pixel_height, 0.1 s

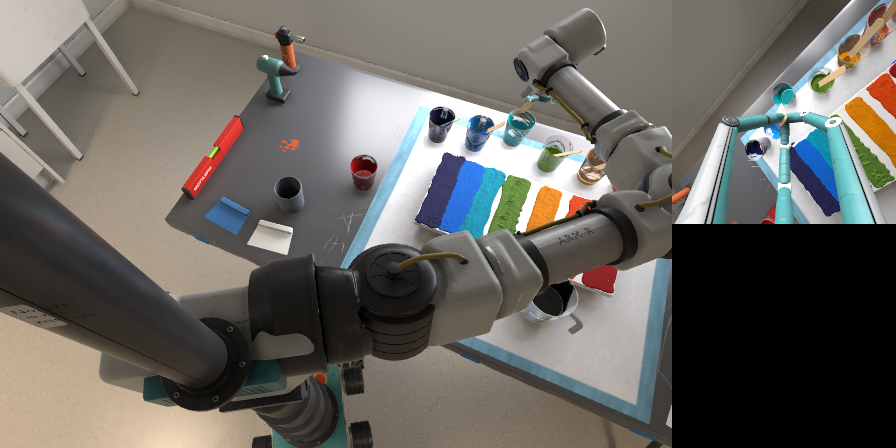R 448 803 754, 20 90 40, -13 43 -90, 0, tips 0 -5 199, 4 4 199, -4 4 199. Base. Camera 1082, -4 89 46, 100 5 0

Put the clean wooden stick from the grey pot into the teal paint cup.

R553094277506492495518t500516493i481488490m518487490 B500500500
